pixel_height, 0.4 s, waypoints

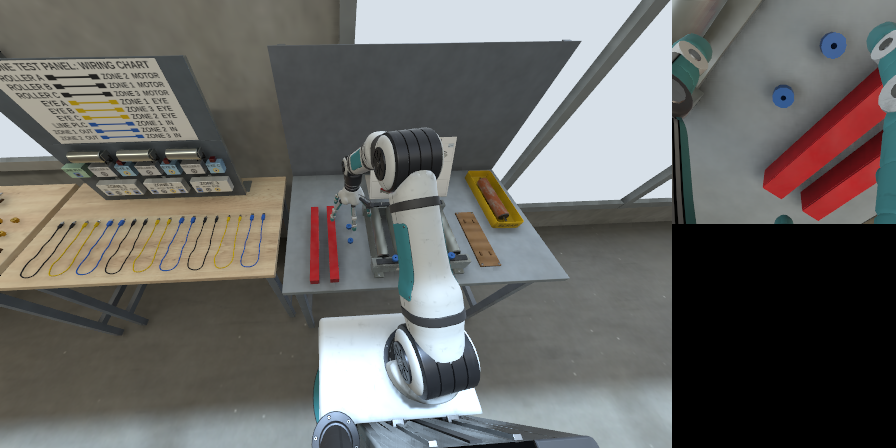R 62 758 636, 0 100 0, -99 0 15, 155, tips 0 -85 148, 88 -29 145, 50 69 148, -50 69 148, -88 -29 146. Base. Camera 886, 0 80 60, 100 0 0

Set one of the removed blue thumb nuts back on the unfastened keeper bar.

R349211128500500500495t500508501i490503502m497496500r503496500l509503502 B500500500
